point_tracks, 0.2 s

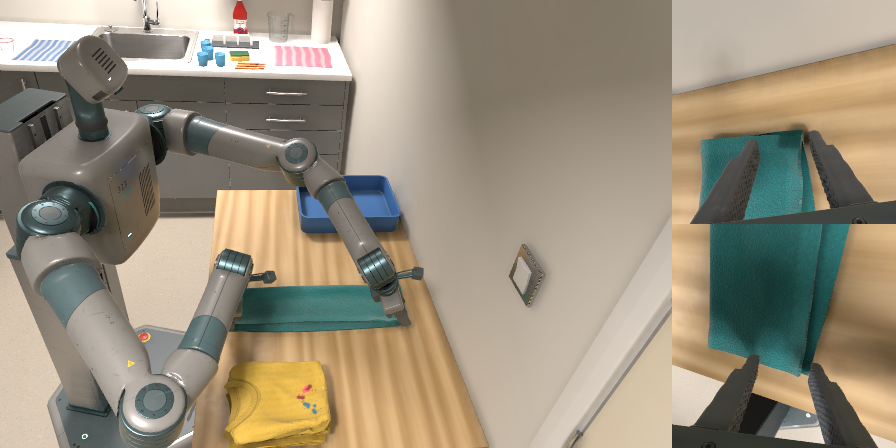R -273 233 1267, -21 54 82, 8 84 -53, 55. L 180 235 1327, 34 53 78, 16 78 -60, 55. Base. Camera 1798, 8 -79 -61
0: (230.5, 293.9, 1.169)
1: (229.5, 299.9, 1.287)
2: (228.4, 327.5, 1.247)
10: (390.4, 291.7, 1.234)
11: (405.2, 323.0, 1.305)
12: (398.5, 298.1, 1.350)
base: (0.000, 0.000, 0.000)

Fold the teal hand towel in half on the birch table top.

0: (230.2, 288.8, 1.165)
1: (229.4, 297.9, 1.281)
2: (228.4, 324.9, 1.238)
10: (391.0, 286.8, 1.231)
11: (405.6, 320.3, 1.297)
12: (398.9, 296.0, 1.345)
